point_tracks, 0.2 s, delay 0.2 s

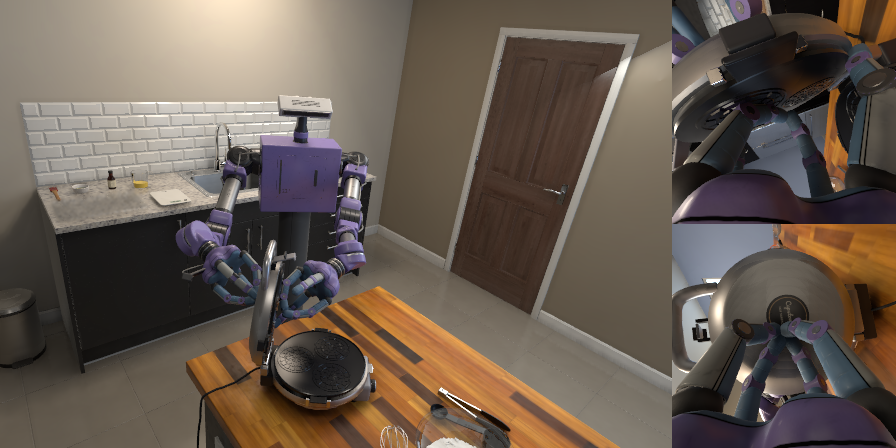R -211 186 1086, 73 54 -41, 22 39 90, 6, tips 0 -18 179, 13 -7 178, 7 7 174, -4 -5 171. L -133 223 1090, -66 47 -59, -33 53 78, 195, tips 0 113 178, 4 -2 172, 0 -118 175, -9 5 177. Camera 873, 10 -91 -40
0: (225.8, 267.2, 1.136)
1: (252.5, 292.7, 1.075)
2: (256.4, 295.0, 1.098)
3: (0.000, -0.018, 0.179)
4: (0.013, -0.007, 0.178)
5: (0.007, 0.007, 0.174)
6: (-0.004, -0.005, 0.171)
10: (315.6, 282.6, 1.161)
11: (275.6, 321.8, 1.175)
12: (294.8, 291.7, 1.006)
13: (0.000, 0.113, 0.178)
14: (0.004, -0.002, 0.172)
15: (0.000, -0.118, 0.175)
16: (-0.009, 0.005, 0.177)

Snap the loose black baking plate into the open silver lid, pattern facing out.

0: (231.9, 269.5, 1.137)
1: (259.4, 295.5, 1.079)
2: (262.3, 297.2, 1.097)
3: (0.000, 0.015, 0.159)
4: (-0.027, -0.002, 0.148)
5: (0.001, -0.025, 0.150)
6: (0.024, 0.000, 0.151)
10: (308.2, 280.0, 1.159)
11: (268.9, 320.3, 1.171)
12: (287.7, 290.1, 1.003)
13: (0.000, 0.108, 0.180)
14: (0.009, 0.007, 0.171)
15: (0.000, -0.117, 0.176)
16: (-0.004, 0.004, 0.174)
